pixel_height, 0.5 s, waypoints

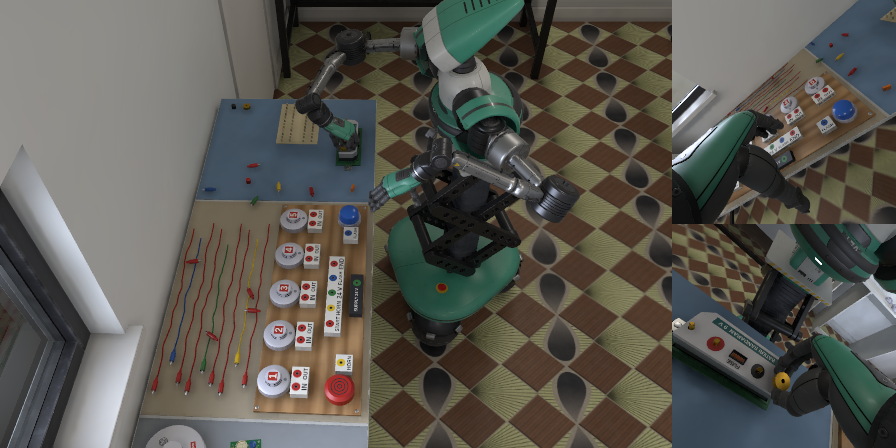R -27 1495 1583, -1 100 1, 100 1 -3, 18, tips 14 29 124, 24 62 125, 6 63 126, -10 41 65, -21 39 58. L 112 1319 1176, 0 100 0, 100 0 -5, 96, tips 15 12 123, 21 -106 124, 4 -106 125, -13 -107 122, -28 -104 102. Base. Camera 1563, -3 77 64, 100 4 0

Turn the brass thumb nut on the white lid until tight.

R343145069501596501484t503518495i498491497m499490496r500500494l501500497 L395201245 B500500500
